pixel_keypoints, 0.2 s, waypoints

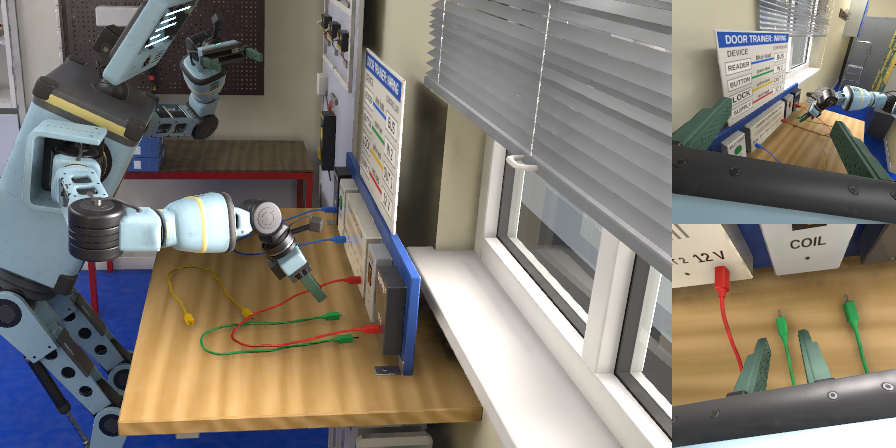R -39 138 1628, 54 73 42, 26 34 -91, 32. L -249 -415 2021, 57 37 -74, -82 30 -48, 110. Base. Camera 764, 4 -94 -35

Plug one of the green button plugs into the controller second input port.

R449537502478592501484607501 L381243500 B500500500
